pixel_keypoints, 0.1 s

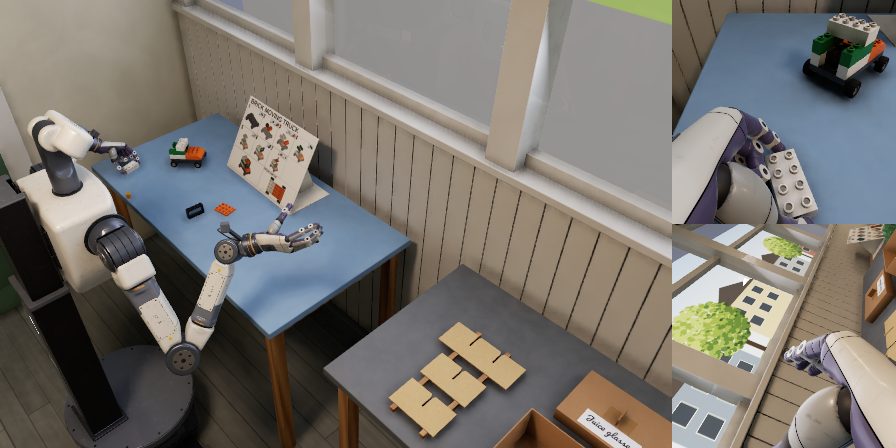R -91 -19 1638, 69 -68 23, 66 47 -59, 96, tips 15 -12 123, 21 106 124, 4 106 125, -13 107 122, -28 104 102. L -830 -234 2450, 51 82 26, -55 54 -63, 43, tips 15 -7 124, 15 -86 125, 6 -43 74, -10 -40 66, -21 -39 60. Base. Camera 1410, -2 -76 -65

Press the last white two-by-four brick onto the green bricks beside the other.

R434534500 L276374500289417502299407499t500495500i500505500m500500500r500500500l500500500 B500500500
